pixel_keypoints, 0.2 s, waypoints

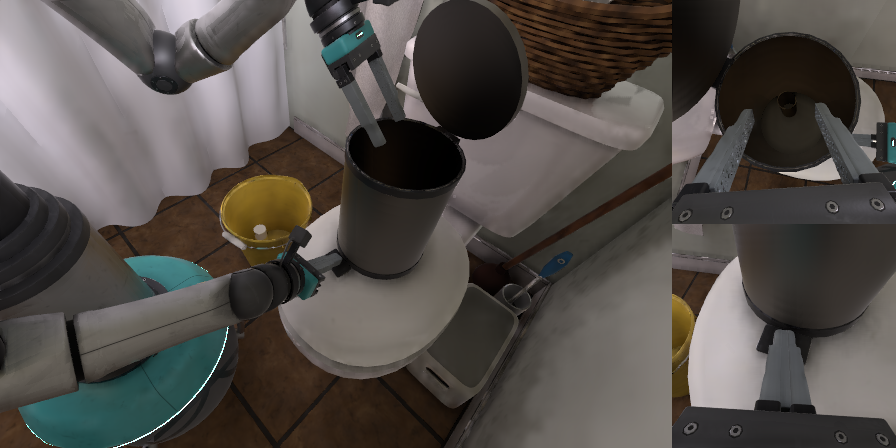R -3 73 608, 53 -11 84, 74 55 -39, 0. L 81 -155 467, 50 74 45, -50 68 -54, 68. Camera 966, 6 -62 -78

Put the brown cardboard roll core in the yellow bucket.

R460576504492548506501559503 L535289548553418557571374556
